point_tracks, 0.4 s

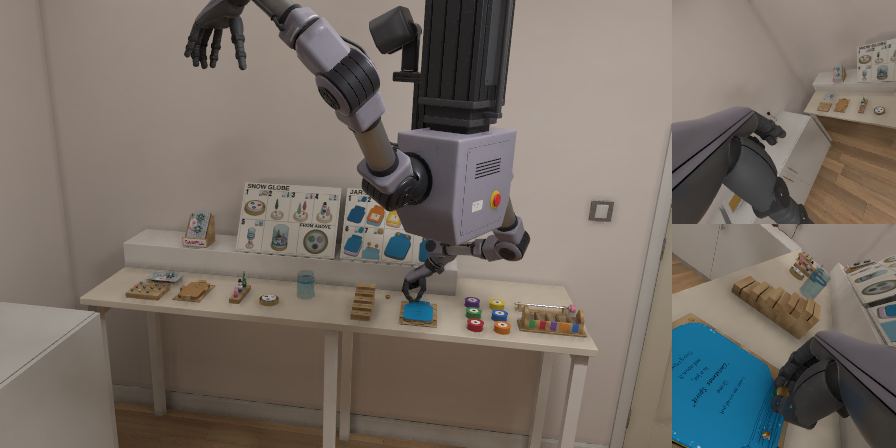R 297 284 2151, 0 96 28, -98 -6 21, 8, tips 15 37 123, 22 59 125, 5 59 124, -12 41 57, -27 39 52. L -235 -340 1197, -2 96 29, 74 21 -64, 96, tips 15 12 123, 26 -105 124, 5 -106 125, -16 -106 122, -40 -102 103. Base. Camera 1783, 2 -96 -29
0: (414.6, 268.2, 2.118)
1: (417.0, 298.2, 2.148)
2: (409.6, 297.5, 2.154)
3: (0.015, 0.037, 0.123)
4: (0.022, 0.059, 0.125)
5: (0.005, 0.059, 0.124)
6: (-0.012, 0.041, 0.057)
7: (-0.027, 0.039, 0.052)
10: (221.9, 1.4, 1.162)
11: (241.2, 63.1, 1.160)
12: (207.6, 61.4, 1.235)
13: (0.015, 0.012, 0.123)
14: (0.026, -0.105, 0.124)
15: (0.005, -0.106, 0.125)
16: (-0.016, -0.106, 0.122)
17: (-0.040, -0.102, 0.103)
base: (0.000, 0.000, 0.000)

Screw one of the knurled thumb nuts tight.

0: (414.3, 267.8, 2.118)
1: (414.3, 298.3, 2.144)
2: (410.9, 296.4, 2.160)
3: (0.018, 0.054, 0.117)
4: (0.021, 0.049, 0.121)
5: (0.005, 0.051, 0.120)
6: (-0.012, 0.042, 0.056)
7: (-0.027, 0.040, 0.051)
10: (221.9, 1.4, 1.163)
11: (241.2, 63.1, 1.160)
12: (207.6, 61.4, 1.235)
